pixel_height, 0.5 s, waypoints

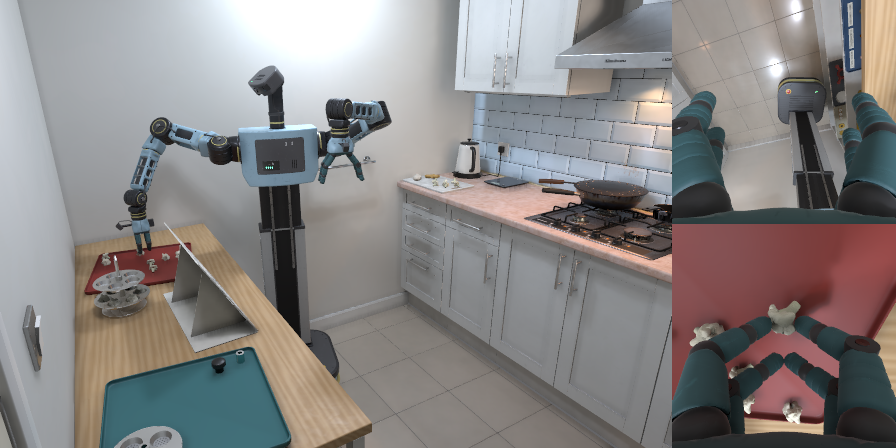R -824 708 1774, 0 100 0, -48 0 88, 18, tips 19 -17 130, 19 17 131, -19 8 128, -19 -8 128. L 8 352 1480, 0 100 0, -98 0 -21, 112, tips 19 66 131, 19 -66 131, -19 -66 131, -19 66 131. Base. Camera 760, -1 33 94, 100 3 0

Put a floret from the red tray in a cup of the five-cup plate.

R139245135500525500485t500505498i500490497m500499500r500501500 L340176408500500500500 B500500500
